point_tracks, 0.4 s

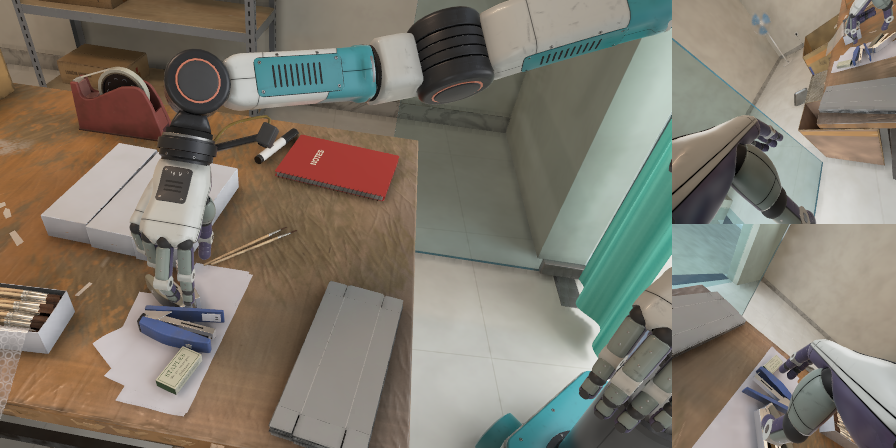R -175 58 600, -8 76 64, -15 63 -77, 60, tips 15 10 122, 24 85 123, 6 85 123, -9 31 78, -18 32 70. L 265 126 441, -8 77 64, 80 -33 50, 93, tips 15 10 122, 21 -103 119, 4 -105 123, -13 -106 119, -28 -101 98. Camera 525, 8 -77 -64
0: (179.6, 191.5, 0.523)
1: (203.6, 248.6, 0.631)
2: (179.1, 294.5, 0.569)
3: (0.015, 0.010, 0.122)
4: (0.024, 0.085, 0.123)
5: (0.006, 0.085, 0.123)
6: (-0.009, 0.031, 0.078)
7: (-0.018, 0.032, 0.070)
10: (702.4, 268.1, 0.365)
11: (657.8, 334.1, 0.470)
12: (594.8, 394.1, 0.413)
13: (0.015, 0.010, 0.122)
14: (0.021, -0.103, 0.119)
15: (0.004, -0.105, 0.123)
16: (-0.013, -0.106, 0.119)
17: (-0.028, -0.101, 0.098)

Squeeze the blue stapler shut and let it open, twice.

0: (181.6, 204.6, 0.516)
1: (205.4, 260.1, 0.623)
2: (180.6, 307.8, 0.562)
6: (-0.009, 0.031, 0.077)
7: (-0.018, 0.033, 0.071)
10: (702.7, 267.8, 0.365)
11: (657.9, 333.9, 0.470)
12: (595.0, 393.8, 0.413)
